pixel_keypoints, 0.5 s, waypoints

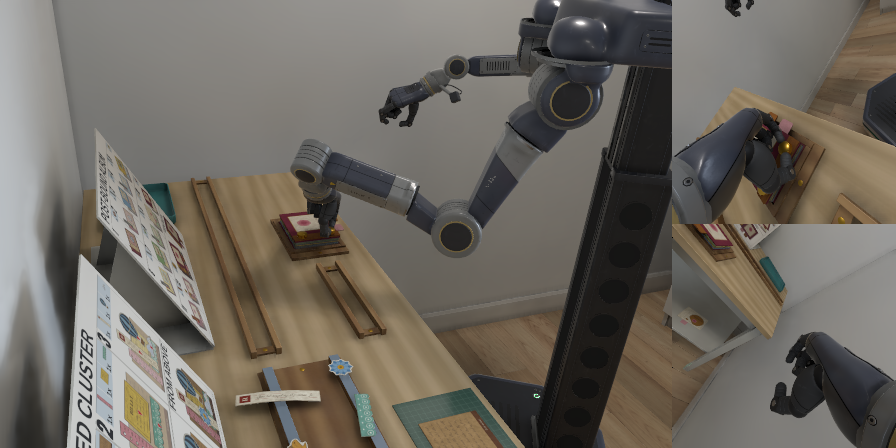R 162 -280 1709, -32 71 62, -92 -7 -39, 20, tips 16 23 106, 17 72 107, 6 44 74, -10 40 66, -21 39 59. L -17 20 1324, -4 89 44, -20 43 -88, 8, tips 17 -31 107, 18 -63 107, 7 -45 62, -10 -42 56, -22 -41 51. Base. Camera 639, 4 -90 -44

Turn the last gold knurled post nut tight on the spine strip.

R572299500560354499550351501t500500500i500500500m500500500r500500500l500499500 L494439500491519497492508502t500503500i500497500m500500500r500500500l501500501 B500500500
